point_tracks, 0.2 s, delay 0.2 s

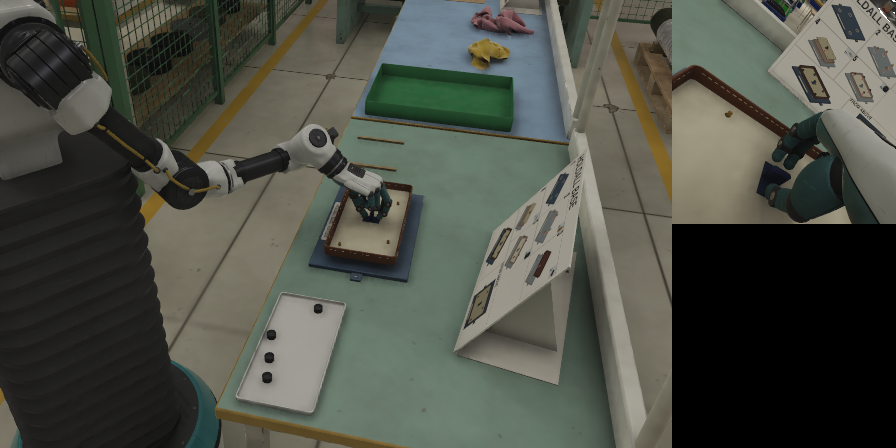R 85 -28 1468, 20 83 53, 95 -2 -31, 22, tips 15 28 124, 24 65 125, 6 65 125, -10 40 62, -22 40 58. Base. Camera 1687, 3 -81 -58
0: (362.4, 166.5, 1.405)
1: (362.5, 211.4, 1.475)
2: (380.0, 210.9, 1.462)
3: (0.015, 0.028, 0.124)
4: (0.024, 0.065, 0.125)
5: (0.006, 0.065, 0.125)
6: (-0.010, 0.040, 0.062)
7: (-0.022, 0.040, 0.058)
base: (0.000, 0.000, 0.000)

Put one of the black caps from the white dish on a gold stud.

0: (362.7, 160.3, 1.394)
1: (362.4, 206.3, 1.463)
2: (380.1, 205.7, 1.450)
4: (0.024, 0.066, 0.125)
5: (0.006, 0.066, 0.125)
6: (-0.010, 0.040, 0.065)
